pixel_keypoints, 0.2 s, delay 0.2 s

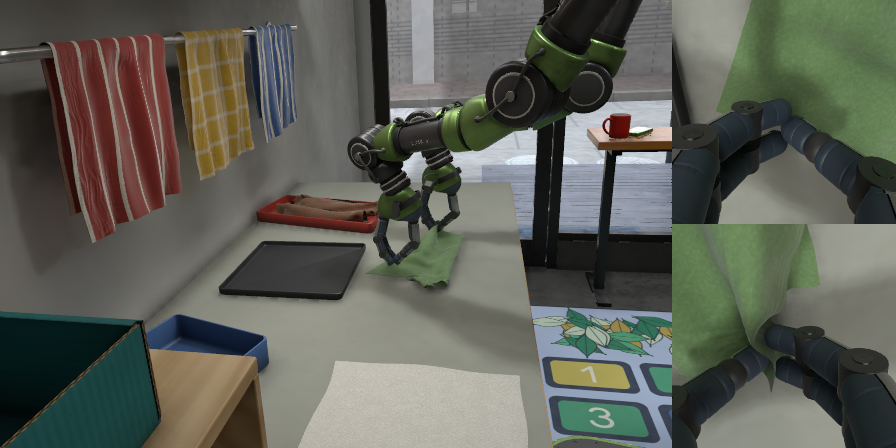R 230 -2 1397, -12 90 42, -88 -29 37, 0, tips 0 -17 144, 12 -3 145, -12 0 145. L 122 68 1224, -7 93 37, 94 18 -29, 0, tips 0 7 146, 12 -4 147, -12 -4 147. Base. Camera 515, -6 -94 -33

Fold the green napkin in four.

R604435503t500510496i500493496m500494497 L563474503563555502551551504t500495497i500505497m500505497 B500500500
